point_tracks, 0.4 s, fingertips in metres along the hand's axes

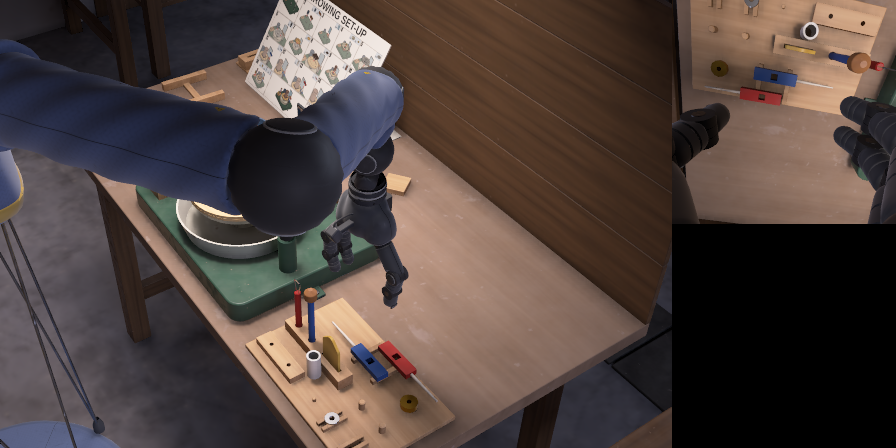R 49 88 1611, 0 76 65, -66 -49 57, 99, tips 0 -62 177, 15 60 178, -15 60 178. Base. Camera 2106, 0 -76 -65
0: (365.7, 221.5, 1.533)
1: (388.7, 294.6, 1.577)
2: (340.7, 257.5, 1.645)
3 thumb: (0.000, -0.062, 0.177)
4 index: (0.015, 0.060, 0.178)
5 middle: (-0.015, 0.060, 0.178)
base: (0.000, 0.000, 0.000)

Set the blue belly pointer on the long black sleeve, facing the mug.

0: (371.1, 268.2, 1.580)
1: (390.2, 340.0, 1.621)
2: (349.6, 298.3, 1.696)
3 thumb: (0.000, -0.061, 0.177)
